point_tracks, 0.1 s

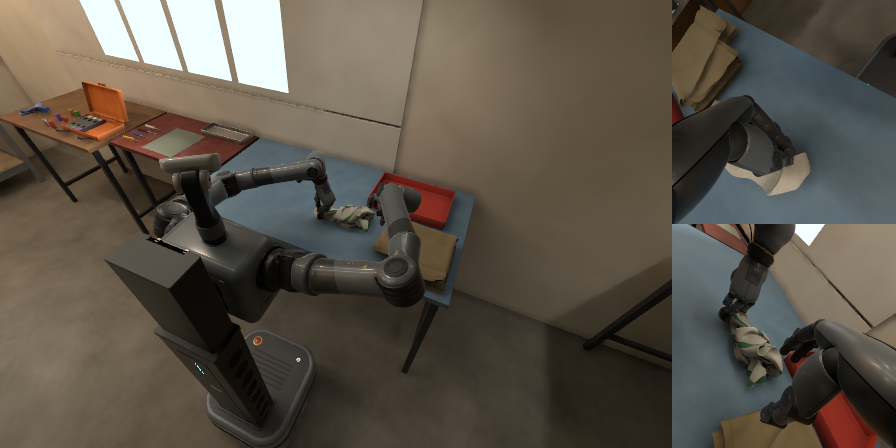R 158 -40 1145, -7 59 81, -32 -78 54, 72, tips 17 3 123, 28 91 124, 6 91 124, -17 91 121. L -73 -67 1318, -28 50 82, -70 -69 18, 0, tips 15 -42 123, 24 -48 124, 6 -50 125, -13 -48 121. Base. Camera 965, 1 -71 -70
0: (382.8, 191.4, 1.048)
1: (381.4, 221.9, 1.120)
2: (371.8, 203.5, 1.170)
3: (0.017, 0.003, 0.123)
4: (0.028, 0.091, 0.124)
5: (0.006, 0.091, 0.124)
6: (-0.017, 0.091, 0.121)
10: (325.5, 191.7, 1.220)
11: (316.9, 206.2, 1.320)
12: (320.0, 209.3, 1.316)
13: (0.015, -0.042, 0.123)
14: (0.024, -0.048, 0.124)
15: (0.006, -0.050, 0.125)
16: (-0.013, -0.048, 0.121)
base: (0.000, 0.000, 0.000)

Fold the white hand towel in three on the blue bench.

0: (382.8, 191.4, 1.048)
1: (381.4, 221.9, 1.120)
2: (371.7, 203.5, 1.170)
3: (0.017, 0.002, 0.123)
5: (0.006, 0.092, 0.124)
10: (324.4, 190.3, 1.224)
11: (314.8, 204.2, 1.325)
12: (321.8, 210.4, 1.316)
13: (0.016, -0.018, 0.124)
14: (0.027, -0.078, 0.126)
15: (0.006, -0.082, 0.127)
16: (-0.016, -0.080, 0.123)
